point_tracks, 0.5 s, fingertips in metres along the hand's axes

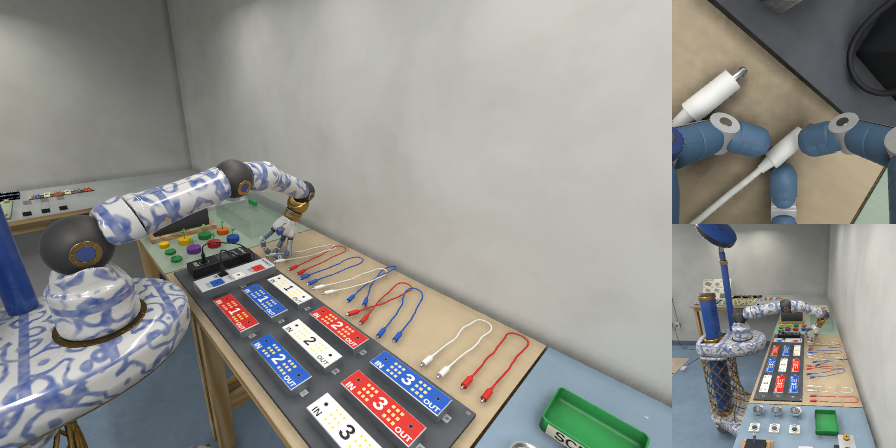R -224 109 1142, -46 87 17, -72 -48 50, 21, tips 0 -18 133, 16 9 133, -16 9 132. Base. Camera 538, 1 -93 -37
0: (286.2, 224.4, 1.122)
1: (275.1, 257.1, 1.132)
2: (267.8, 251.0, 1.152)
3 thumb: (0.000, -0.018, 0.133)
4 index: (0.016, 0.009, 0.133)
5 middle: (-0.016, 0.009, 0.132)
base: (0.000, 0.000, 0.000)

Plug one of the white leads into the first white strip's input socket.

0: (286.1, 226.2, 1.125)
1: (275.1, 258.9, 1.134)
2: (267.7, 252.6, 1.155)
3 thumb: (0.000, -0.019, 0.133)
5 middle: (-0.016, 0.010, 0.133)
